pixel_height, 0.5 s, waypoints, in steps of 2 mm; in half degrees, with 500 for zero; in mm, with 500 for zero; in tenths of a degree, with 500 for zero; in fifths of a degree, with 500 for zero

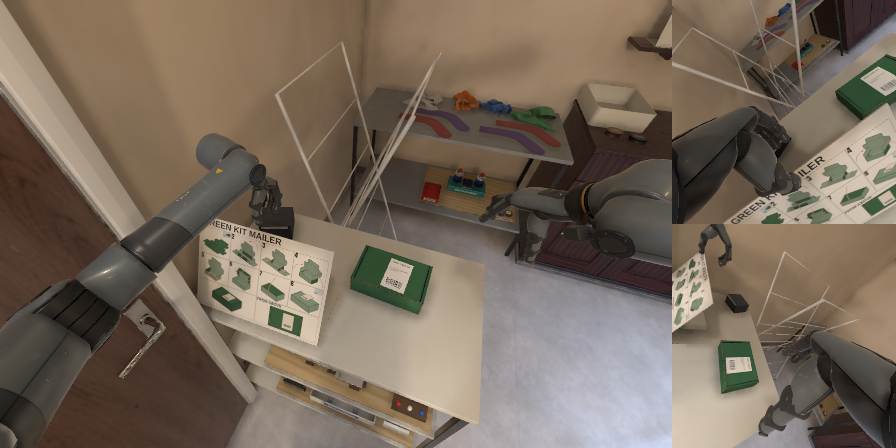R 336 431 389, -2 100 6, -39 -6 92, 94, tips 17 -9 123, 29 102 125, 6 102 125, -17 100 121. L -181 533 557, -6 98 -16, -37 -17 -91, 50, tips 17 -13 124, 27 -80 125, 6 -80 125, -16 -80 121. Base. Head 0 46. Camera 1676, 0 72 70, 100 0 0

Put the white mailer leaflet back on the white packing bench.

R508234622500500500502t500495499i500504499m500505500r499507500 L282203611517498493546t500526498i502474499m500473500r498473500 B500500500
